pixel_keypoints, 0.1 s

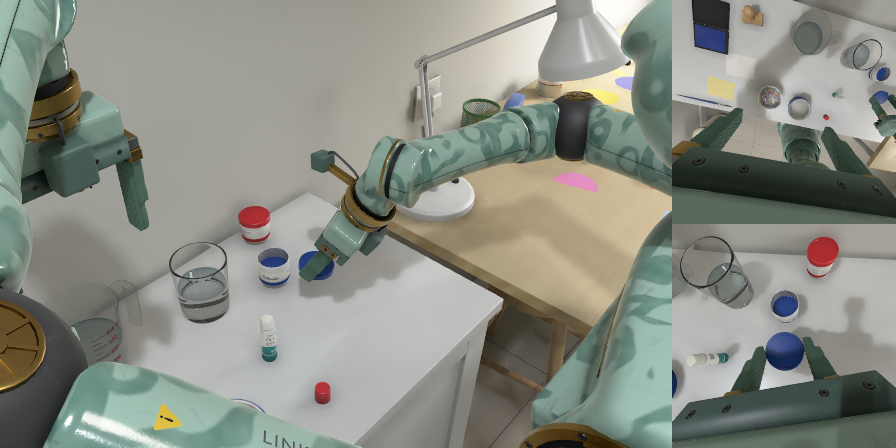R -26 50 924, -49 55 68, 38 -57 73, 52. L -224 18 555, -1 80 61, 68 -44 59, 110. Camera 676, 0 -80 -60

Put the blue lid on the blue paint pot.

R513469515461555519480518510
